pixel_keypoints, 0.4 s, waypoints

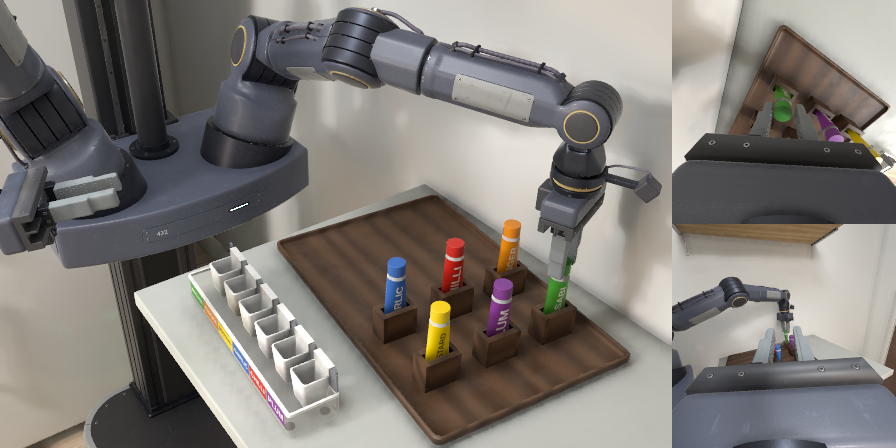R -263 -38 907, 97 -22 3, 15 54 -83, 26. L 312 52 1083, 1 83 55, -59 46 -67, 32. Base. Camera 782, -2 -83 -55

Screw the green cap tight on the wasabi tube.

L737445500716567504730546496 B500500500
